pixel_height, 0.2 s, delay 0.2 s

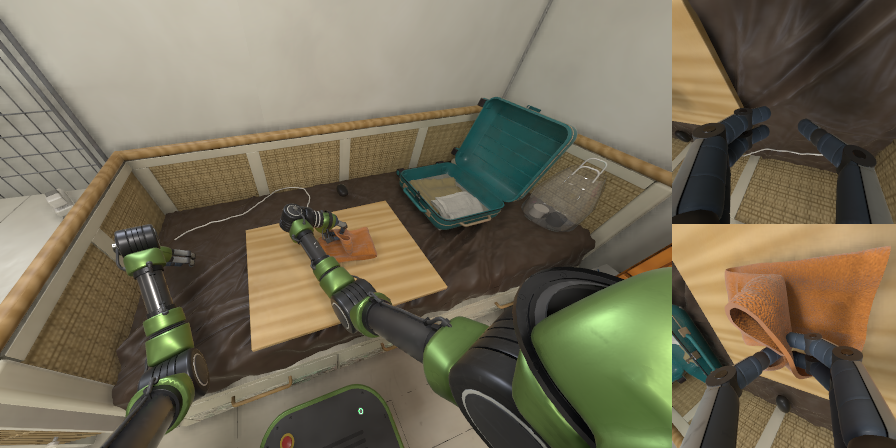R 13 679 594, 43 87 26, -86 48 -16, 2, tips 0 -9 143, 12 10 144, -12 10 144. L -524 653 441, 18 90 40, -97 22 -8, 30, tips 0 24 145, 12 -23 146, -12 -23 146. Base. Head -18 46. Camera 793, 0 72 69, 100 0 0

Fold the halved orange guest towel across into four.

R331239082502499495498t500521487i500484493m500484493 L184261140500500500501t500501500i500500500m500500500 B500500500
